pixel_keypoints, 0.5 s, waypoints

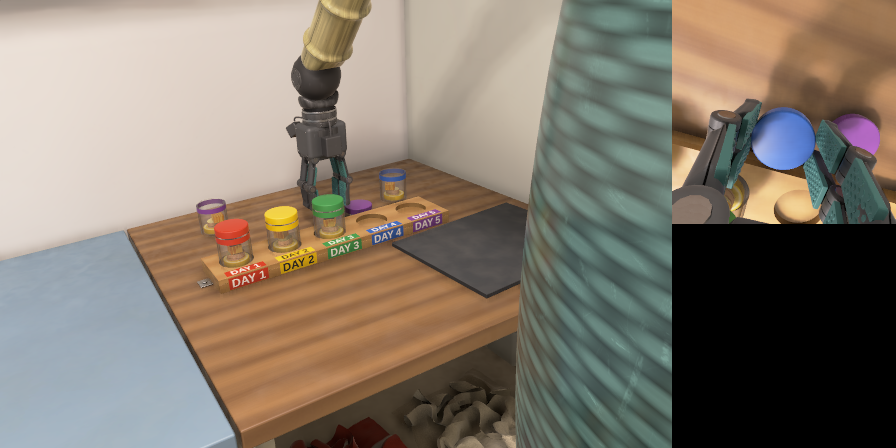R -19 -51 1111, 7 91 40, 87 -25 43, 52. Base. Camera 447, -8 -91 -40

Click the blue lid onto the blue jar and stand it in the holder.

R523318532513414533539403528 B500500500
